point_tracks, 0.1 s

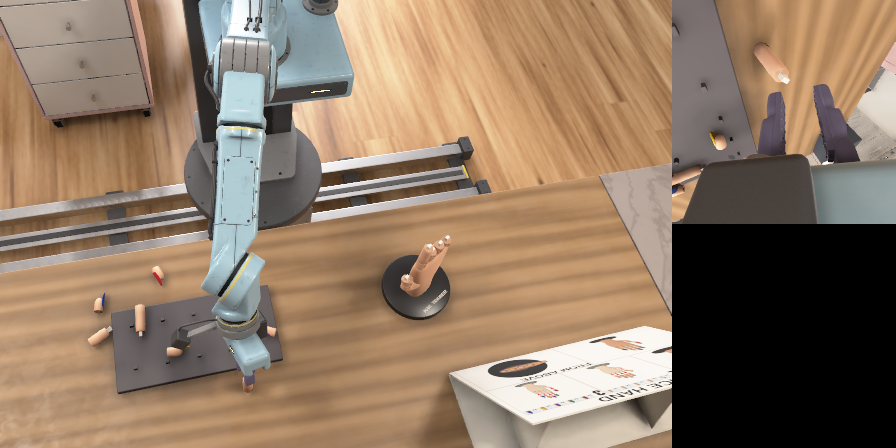R -155 235 1050, -1 83 56, 48 50 -72, 24. Base. Camera 1129, 10 -49 -87
0: (236.0, 310.1, 0.983)
1: (236.6, 355.8, 1.066)
2: (246.5, 373.4, 1.034)
base: (0.000, 0.000, 0.000)

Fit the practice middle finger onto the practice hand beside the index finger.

0: (244.9, 312.9, 0.980)
1: (232.5, 358.4, 1.059)
2: (249.3, 374.3, 1.036)
